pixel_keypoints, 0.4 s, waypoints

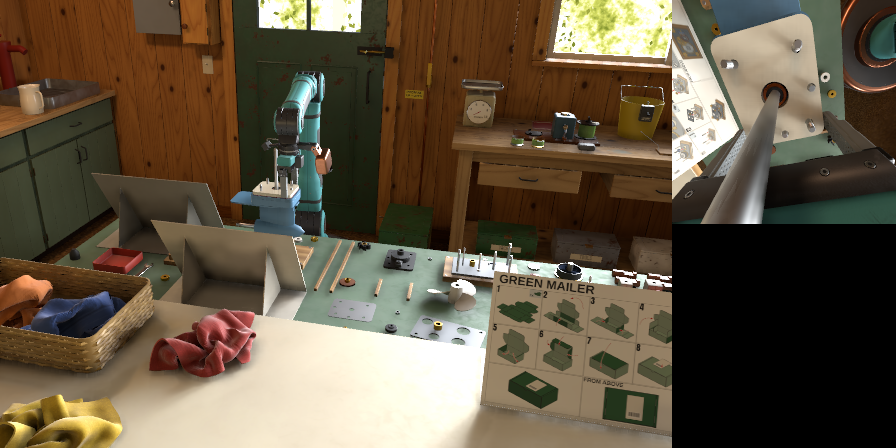R -153 -119 1957, -2 91 41, 23 -40 89, 103. Base. Camera 967, 2 -91 -41

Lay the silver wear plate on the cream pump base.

R452393500446456498458435502 B500500500
